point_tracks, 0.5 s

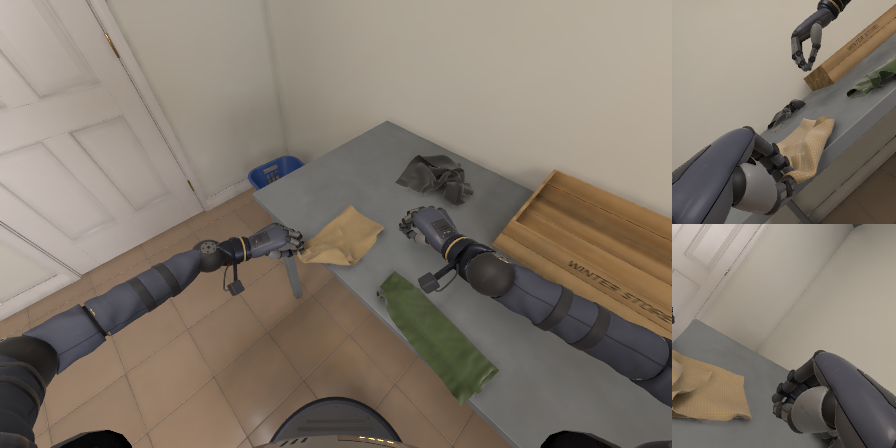R 169 14 632, -23 12 97, -32 -95 4, 0, tips 15 43 124, 21 53 126, 4 50 125, -13 51 122, -27 53 109. L -107 74 720, 49 32 81, -72 67 17, 0, tips 14 -42 123, 21 -57 126, 4 -57 125, -13 -51 122, -28 -54 109. Base. Head 0 50. Camera 625, 0 -64 -77
0: (435.0, 222.6, 0.516)
1: (406.6, 232.7, 0.631)
2: (403.8, 224.8, 0.632)
3: (0.015, 0.043, 0.124)
4: (0.021, 0.053, 0.126)
5: (0.004, 0.050, 0.125)
6: (-0.013, 0.051, 0.122)
7: (-0.027, 0.053, 0.109)
10: (265.0, 237.9, 0.623)
11: (293.2, 252.4, 0.722)
12: (298.3, 247.6, 0.719)
13: (0.014, -0.042, 0.123)
14: (0.021, -0.057, 0.126)
15: (0.004, -0.057, 0.125)
16: (-0.013, -0.051, 0.122)
17: (-0.028, -0.054, 0.109)
base: (0.000, 0.000, 0.000)
head: (0.001, 0.873)

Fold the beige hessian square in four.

0: (433.5, 223.4, 0.516)
1: (405.6, 233.5, 0.632)
2: (402.8, 225.6, 0.633)
3: (0.015, 0.038, 0.124)
4: (0.022, 0.056, 0.126)
5: (0.004, 0.055, 0.125)
6: (-0.013, 0.056, 0.122)
7: (-0.027, 0.057, 0.109)
10: (265.6, 239.7, 0.629)
11: (291.4, 255.8, 0.730)
12: (300.6, 247.1, 0.724)
13: (0.015, -0.030, 0.125)
14: (0.021, -0.064, 0.125)
15: (0.004, -0.063, 0.125)
16: (-0.013, -0.063, 0.122)
17: (-0.028, -0.064, 0.109)
